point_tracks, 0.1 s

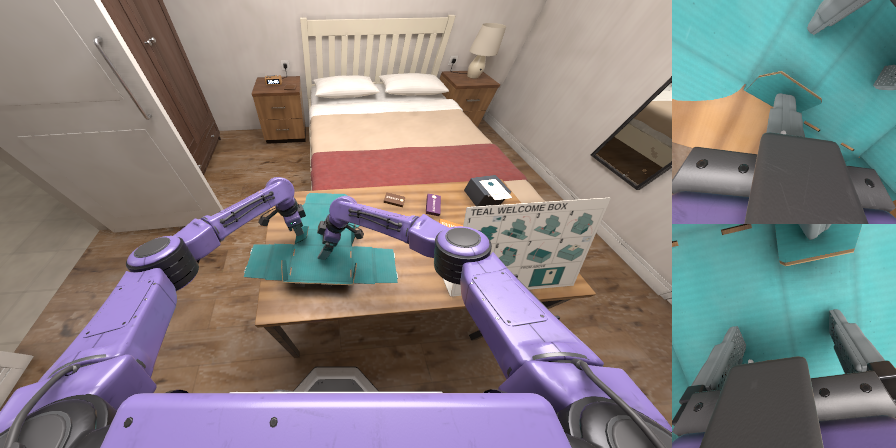R -47 76 827, -34 57 75, 4 -79 62, 94. L -137 28 831, 15 61 78, 37 70 -62, 0. Base. Head 0 52. Camera 716, 0 -62 -79
0: (333.3, 225.2, 0.737)
1: (321.2, 257.0, 0.792)
2: (323.5, 231.0, 0.862)
10: (287.9, 209.3, 0.737)
11: (298.8, 232.5, 0.824)
12: (297.4, 228.7, 0.837)
base: (0.000, 0.000, 0.000)
head: (-0.001, 0.907)

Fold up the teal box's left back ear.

0: (333.4, 226.6, 0.741)
1: (321.4, 258.2, 0.795)
2: (323.7, 232.1, 0.866)
10: (292.8, 212.8, 0.753)
11: (302.3, 235.6, 0.839)
12: (302.4, 231.3, 0.852)
head: (0.001, 0.907)
